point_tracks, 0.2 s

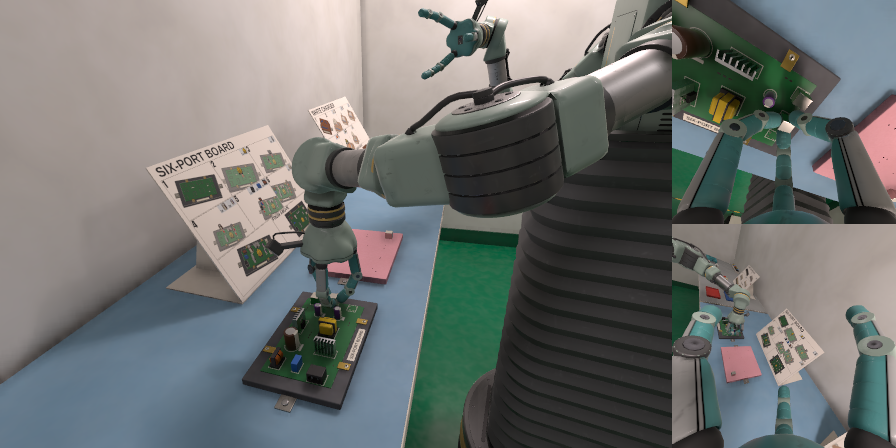R 249 -442 870, -78 37 -51, -61 -24 75, 142, tips 0 -82 147, 71 41 147, -71 41 147. L -6 130 639, 5 90 42, -66 -28 69, 12, tips 0 15 146, 10 -6 145, -12 -8 146. Base. Camera 420, -6 -91 -42
0: (466.2, 36.9, 0.931)
1: (466.9, 36.8, 0.809)
2: (411.6, 46.2, 0.931)
3: (0.000, -0.082, 0.147)
4: (0.071, 0.041, 0.147)
5: (-0.071, 0.041, 0.147)
10: (327.4, 235.7, 0.588)
11: (325.8, 291.6, 0.650)
12: (337.6, 299.2, 0.628)
13: (0.000, 0.015, 0.146)
14: (0.010, -0.006, 0.145)
15: (-0.012, -0.008, 0.146)
base: (0.000, 0.000, 0.000)

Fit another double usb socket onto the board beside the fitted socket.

0: (466.1, 36.9, 0.931)
1: (466.8, 36.9, 0.809)
2: (411.5, 46.2, 0.931)
10: (327.2, 234.8, 0.588)
11: (327.8, 292.1, 0.646)
12: (335.3, 296.9, 0.631)
13: (0.000, 0.009, 0.144)
14: (0.007, -0.005, 0.144)
15: (-0.007, -0.001, 0.143)
